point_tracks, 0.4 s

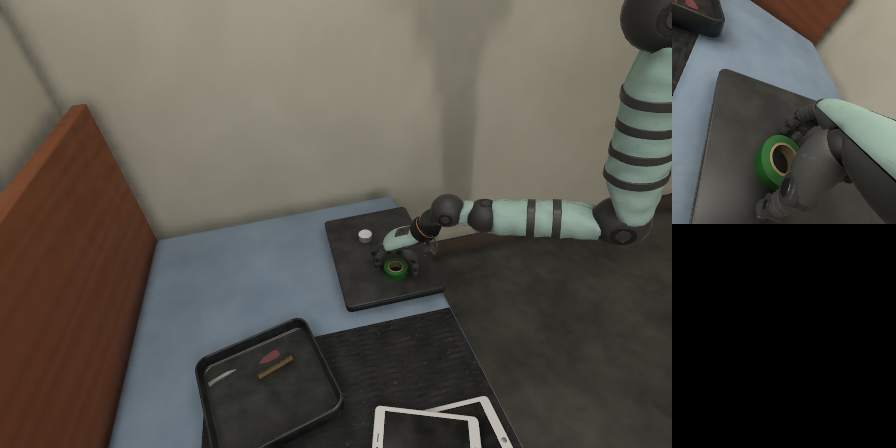R 161 117 1062, 9 76 65, -94 -16 32, 84, tips 15 -3 124, 25 96 125, 5 95 125, -11 40 66, -27 37 60. Base. Camera 828, -9 -76 -65
0: (395.5, 233.7, 0.984)
1: (414.6, 270.8, 1.046)
2: (376.4, 263.3, 1.078)
3: (0.015, -0.003, 0.124)
4: (0.025, 0.096, 0.125)
5: (0.005, 0.095, 0.125)
6: (-0.011, 0.040, 0.066)
7: (-0.027, 0.037, 0.060)
base: (0.000, 0.000, 0.000)

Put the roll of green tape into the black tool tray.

0: (395.7, 234.4, 0.985)
1: (411.0, 270.6, 1.049)
2: (380.7, 264.8, 1.076)
3: (0.015, 0.009, 0.124)
4: (0.024, 0.084, 0.125)
5: (0.005, 0.084, 0.125)
